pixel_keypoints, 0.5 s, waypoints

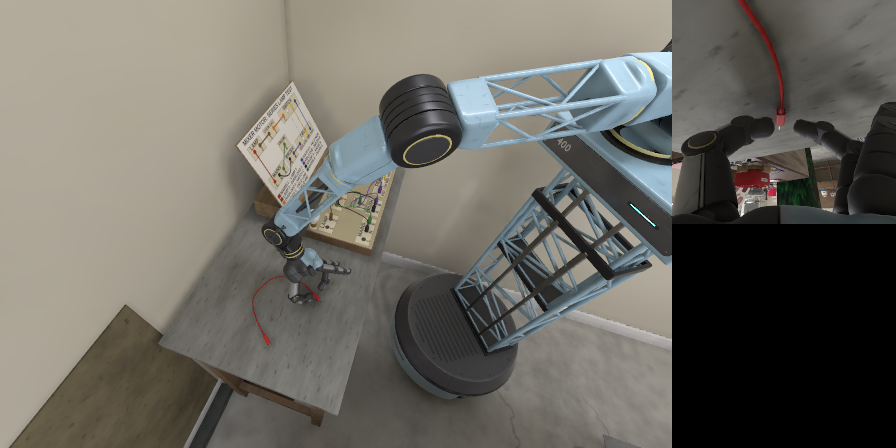R -64 223 977, 31 78 55, 71 -57 40, 23, tips 0 -24 158, 30 122 159, 0 22 160, -30 122 160. Base. Camera 1732, 6 -61 -79

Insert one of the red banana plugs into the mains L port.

R466567515475610516483600512t500500500i500503497m500500500r500503497
